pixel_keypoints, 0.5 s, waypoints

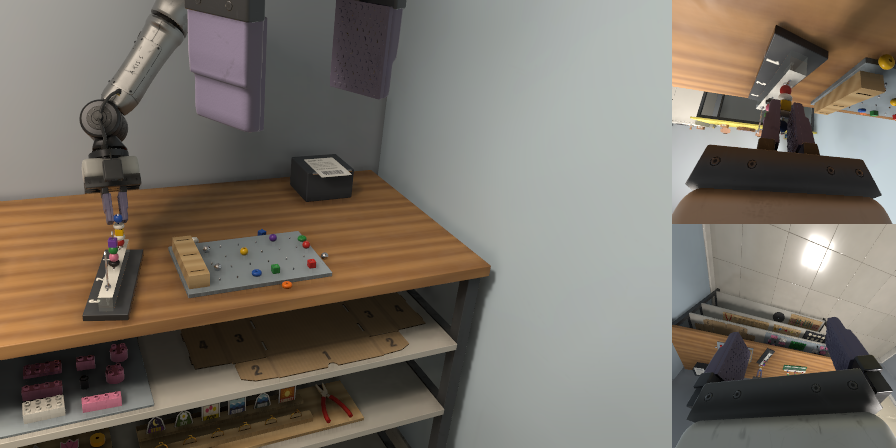R -18 -75 343, -8 90 43, -62 29 -73, 94. L -395 -14 1156, 17 98 -11, 91 -11 40, 13. Base. Camera 610, 8 -90 -43

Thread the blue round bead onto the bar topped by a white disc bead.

R481064500 L273391500295485503268489498
